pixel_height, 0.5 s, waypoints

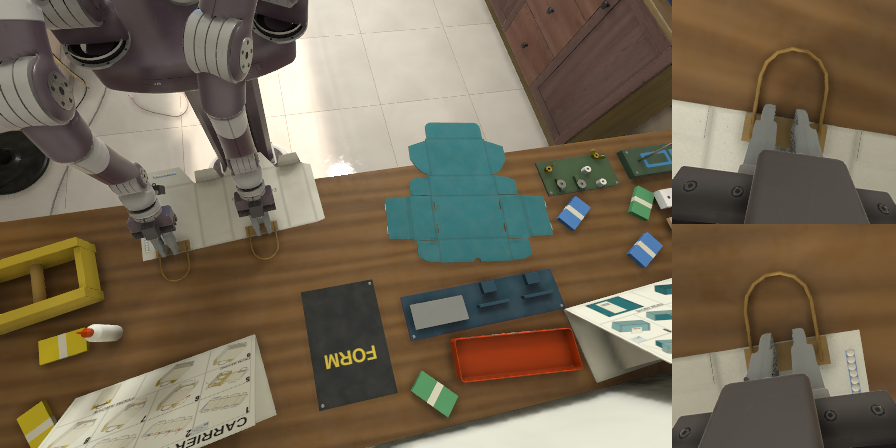R -375 877 215, 13 86 -49, -96 0 -26, 18. L -133 877 279, 13 87 -48, -97 0 -26, 18. Base. Camera 907, 7 94 32, 100 -8 0

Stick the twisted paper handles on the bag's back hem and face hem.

R172247012500500500500 L261228012499500500500 B500500500
